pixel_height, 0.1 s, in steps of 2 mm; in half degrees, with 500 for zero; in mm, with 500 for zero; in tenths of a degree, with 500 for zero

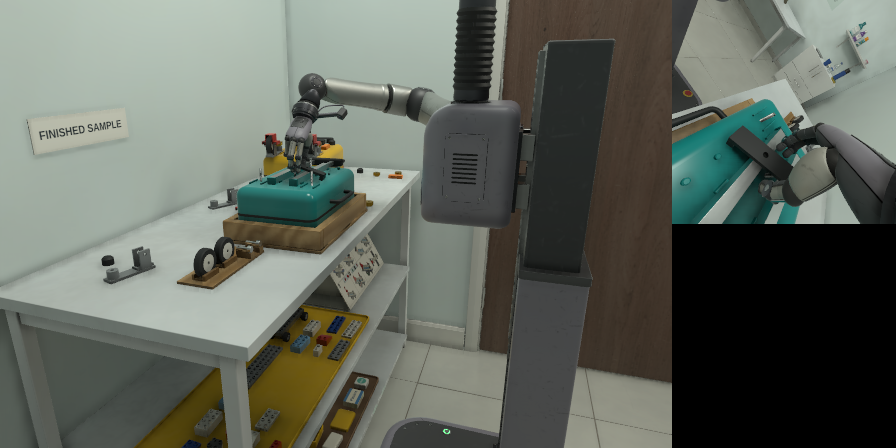R -91 231 1168, -10 99 3, -28 0 -96, 41, tips 12 13 104, 20 66 105, 5 67 105, -8 34 55. Base. Camera 1153, 0 31 95, 100 1 0

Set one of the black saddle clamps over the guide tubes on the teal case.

R304166460502495508499t500500500i500500500m500500500r500500500 B500500500
